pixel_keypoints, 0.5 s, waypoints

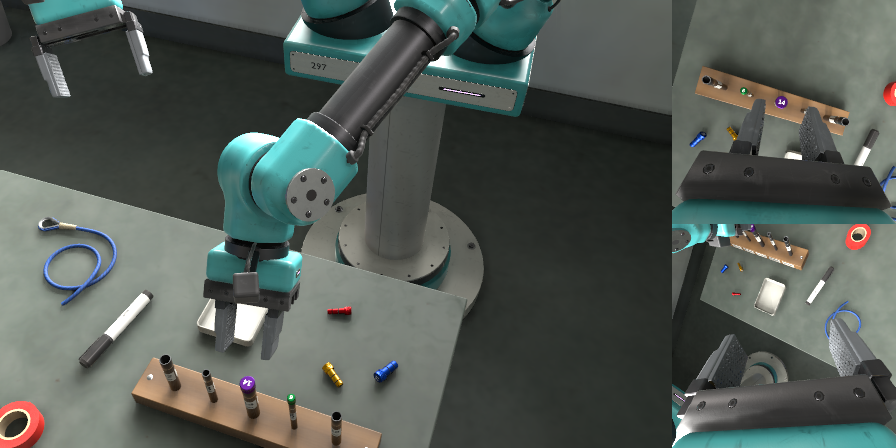R -286 -180 780, 26 94 20, -96 28 -5, 94. L -99 130 718, -12 97 20, -98 -15 12, 41. Camera 788, 0 -66 -75

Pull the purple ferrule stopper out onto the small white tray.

L422584534
